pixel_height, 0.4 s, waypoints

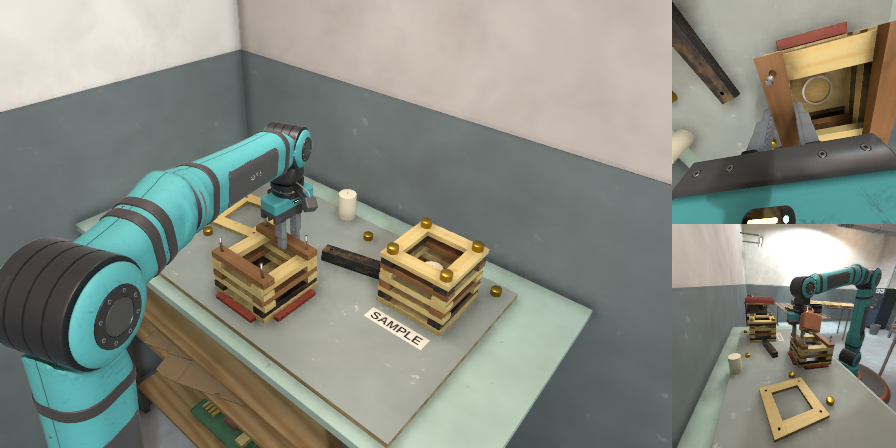R -87 668 913, 0 100 0, -65 0 -76, 28. Base. Camera 789, 1 57 82, 100 -2 0

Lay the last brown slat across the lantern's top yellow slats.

R288238120500500500513
